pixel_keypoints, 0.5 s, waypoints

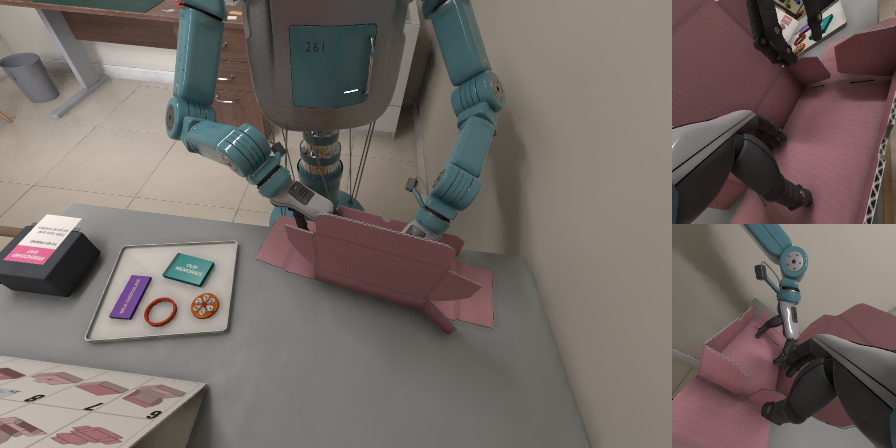R -30 25 630, 12 69 71, 90 23 -38, 52, tips 15 13 124, 21 80 125, 4 80 125. L 123 104 669, -5 65 76, 71 -51 48, 78, tips 15 0 124, 22 -93 125, 4 -93 125. Base. Camera 1333, 5 -63 -77

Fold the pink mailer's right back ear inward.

R472450501466510502499524499t500500501i500500500m500500500 L575469444575506458548548455t499499500i500500500m500500501
